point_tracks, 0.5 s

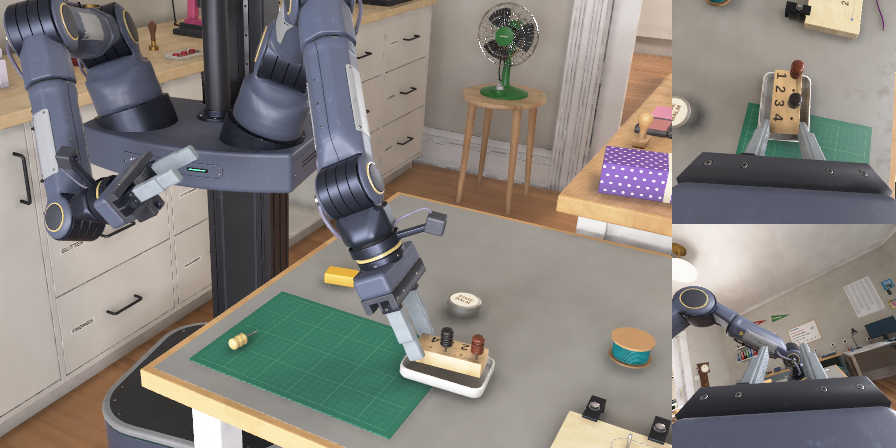R -210 -78 1050, 80 -31 -51, -25 60 -76, 45. L 110 153 1022, 42 89 19, -41 37 -84, 39. Camera 1376, 2 -91 -41
0: (120.1, 194.4, 1.112)
1: (188.4, 152.1, 1.075)
2: (168.9, 178.0, 1.026)
10: (382.1, 259.3, 1.000)
11: (412.1, 351.5, 0.997)
12: (426.3, 329.4, 1.046)

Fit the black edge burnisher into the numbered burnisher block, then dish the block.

0: (120.1, 194.3, 1.112)
1: (188.5, 152.0, 1.075)
2: (169.0, 177.9, 1.026)
10: (382.3, 267.8, 1.005)
11: (417.0, 351.9, 1.018)
12: (421.9, 344.3, 1.035)
